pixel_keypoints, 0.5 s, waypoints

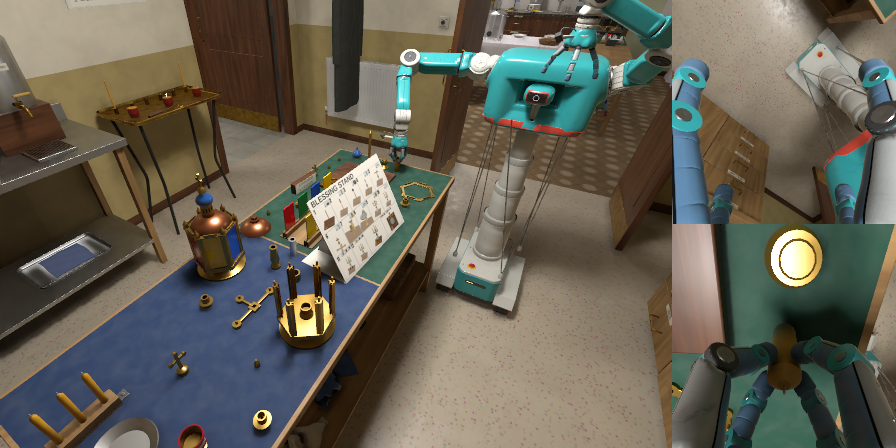R 307 -321 1723, 0 80 60, 95 -18 24, 19, tips 0 -16 123, 16 0 123, 0 16 123, -16 0 123. L 757 -492 1125, 1 80 60, -86 -31 42, 126, tips 0 73 123, 73 0 123, 0 -73 123, -73 0 123. Base. Camera 1645, -1 -80 -60

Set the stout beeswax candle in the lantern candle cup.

R564360491559396492563395490t500516491i476500485m500475485r524500485 L746211500 B500500500
